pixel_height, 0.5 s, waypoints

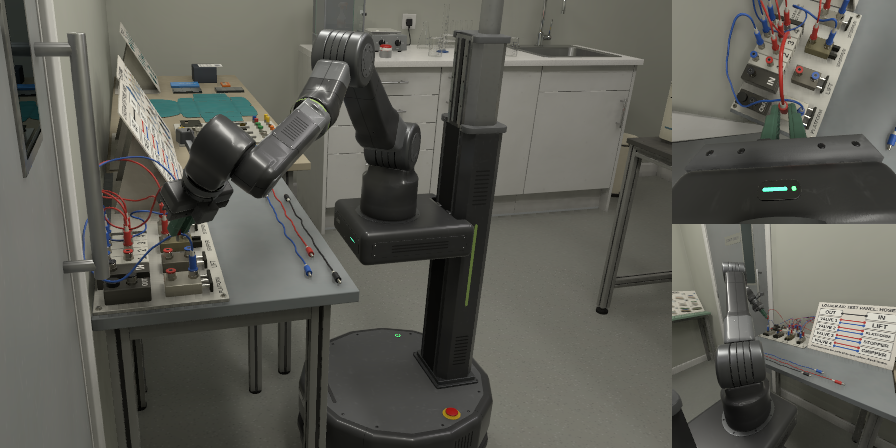R -258 447 1064, -43 79 44, 73 0 69, 11. Base. Camera 590, 1 38 93, 100 -4 0

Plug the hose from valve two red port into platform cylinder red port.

R172251088507504506489 B500500500
